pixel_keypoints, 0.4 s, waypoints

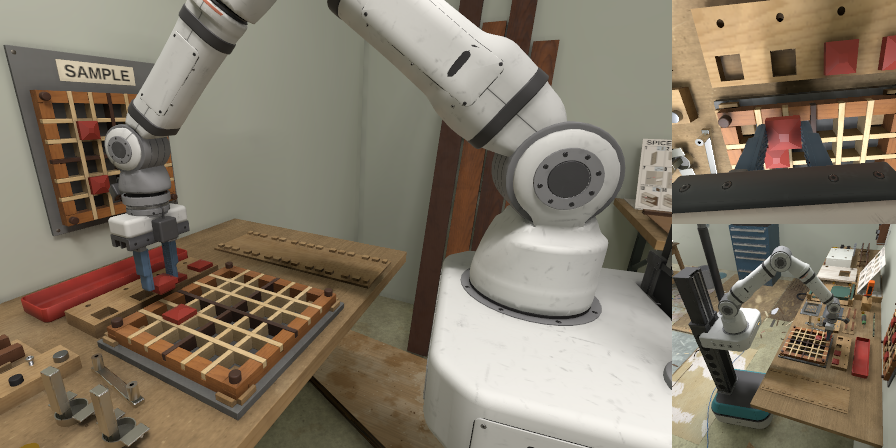R -308 94 612, -1 95 31, 46 -27 84, 37. Base. Camera 361, 1 -95 -31

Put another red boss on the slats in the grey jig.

R369505366372619399382611352 B500500500
